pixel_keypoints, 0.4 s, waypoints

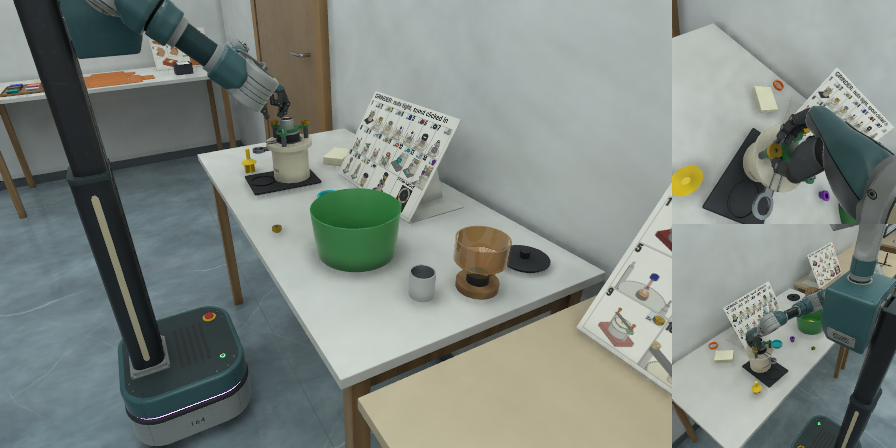R -204 -357 1454, 4 89 46, 92 -21 33, 28, tips 14 26 124, 24 68 125, 6 69 125, -10 41 60, -22 40 53. Base. Camera 1333, -4 -88 -48

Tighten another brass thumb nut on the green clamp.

R433278499433339488442333510t500499500i500501500m500500500r500500503l501499506 B500500500
